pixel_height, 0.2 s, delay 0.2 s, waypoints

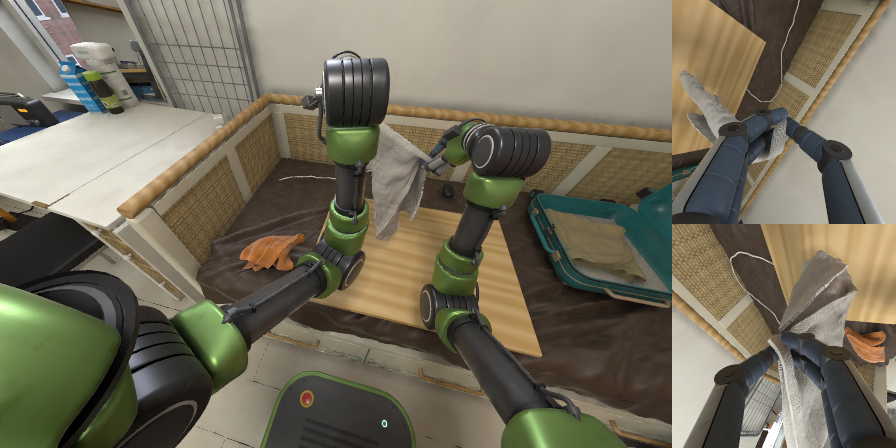R 235 318 501, -26 75 60, -41 48 -77, 0, tips 0 -7 146, 12 6 147, -12 7 148. L 37 207 514, 14 69 71, -23 -67 70, 0, tips 0 5 146, 12 -4 147, -12 -5 146. Base. Head 14 48. Camera 719, 0 74 67, 100 0 0

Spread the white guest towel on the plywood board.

R457155446511531489500t500530480i500477487m500474486 L356122503503501495500t500470480i500523486m500523487 B500500500 E499500
